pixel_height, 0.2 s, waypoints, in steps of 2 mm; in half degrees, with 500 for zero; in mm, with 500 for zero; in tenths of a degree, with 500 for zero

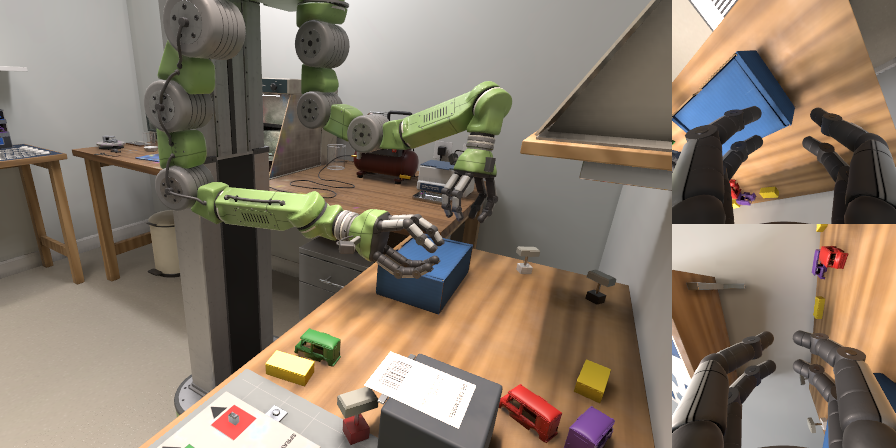R 171 275 617, 85 7 -53, -6 100 4, 20, tips 19 -18 146, 18 18 147, -18 18 147, -18 -18 147. L 313 284 868, -11 98 -17, 92 17 36, 52, tips 19 36 146, 18 -32 147, -18 -32 147, -18 30 147. Base. Camera 1199, 1 34 94, 100 -3 0

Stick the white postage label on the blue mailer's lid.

R428264462496500493501t500500500i500500500m500500500r500500500 L465213457500500500491t500495500i500505500m500505500r500495500 B500500500
